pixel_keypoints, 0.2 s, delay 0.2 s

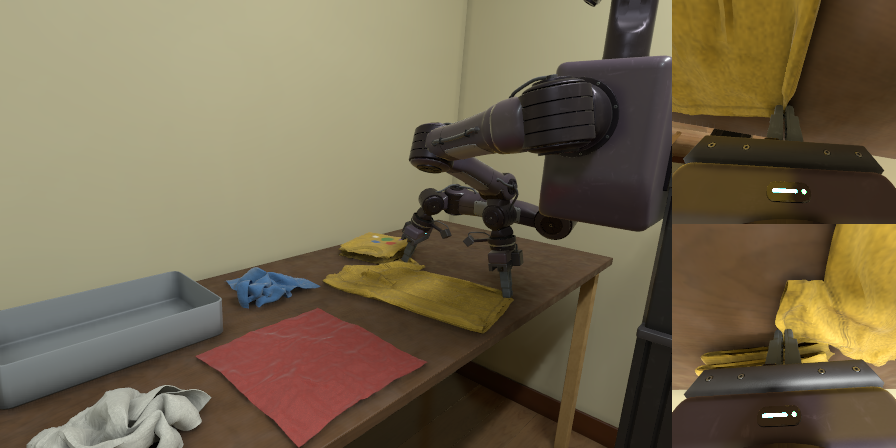R 228 110 1421, -29 86 43, -60 18 -78, 2. L 456 182 1166, 15 98 13, 60 -20 78, 3. Base. Camera 1271, 2 -97 -25

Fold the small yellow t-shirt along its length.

R581485481569533482566534487 L662529484670589494667596489
